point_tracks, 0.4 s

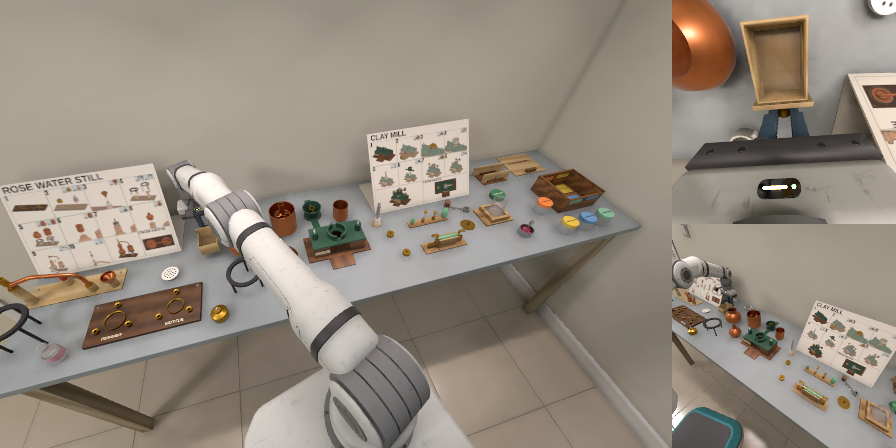R -448 9 999, -1 69 73, -94 24 -24, 16. Base. Camera 790, 0 -69 -73
0: (194.6, 200.1, 0.912)
1: (212.1, 224.5, 1.003)
2: (201.1, 227.0, 0.995)
base: (0.000, 0.000, 0.000)

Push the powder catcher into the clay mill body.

0: (190.5, 178.7, 0.840)
1: (207.7, 209.0, 0.925)
2: (199.9, 207.8, 0.929)
